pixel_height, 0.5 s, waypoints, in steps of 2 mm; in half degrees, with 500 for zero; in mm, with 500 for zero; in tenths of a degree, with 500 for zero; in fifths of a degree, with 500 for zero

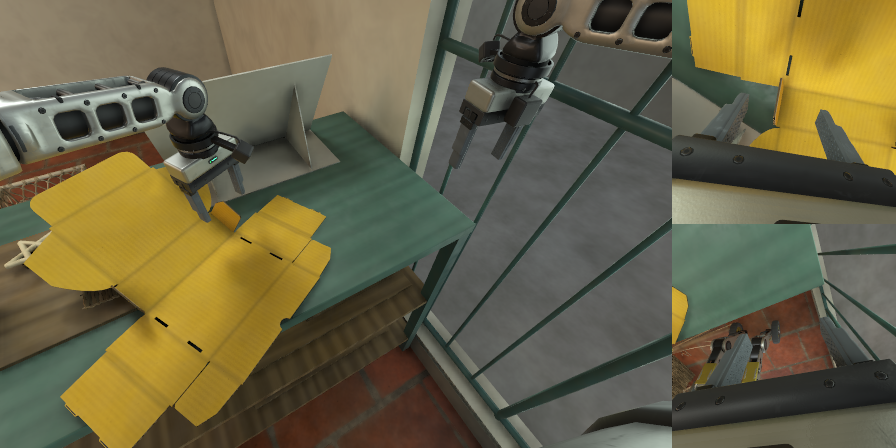R 241 297 416, -5 100 -2, 94 5 35, 80. L -220 400 411, 1 100 0, -54 1 -84, 79. Base. Head -12 49. Camera 1327, 0 75 66, 100 0 0

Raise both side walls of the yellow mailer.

R472171498 L226208472498423498501 B500500500
